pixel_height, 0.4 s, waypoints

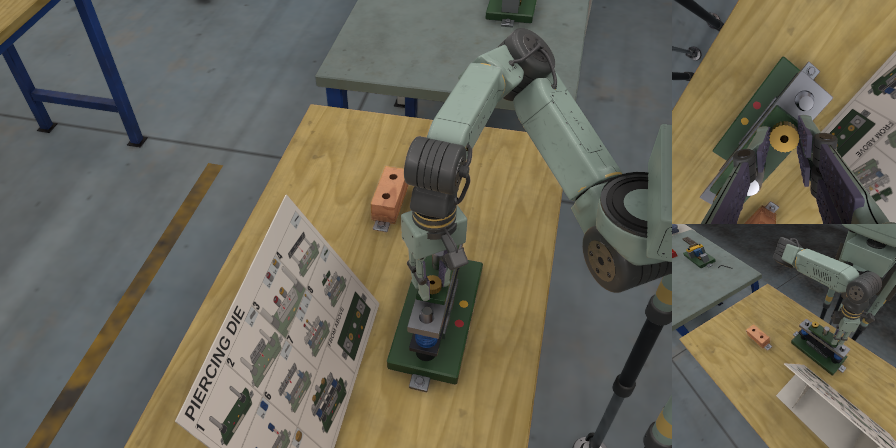R 83 866 673, 0 100 -1, -94 0 -35, 28. Base. Camera 1048, -6 73 68, 100 8 0

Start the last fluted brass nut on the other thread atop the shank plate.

R431280181501603499472 B500500500
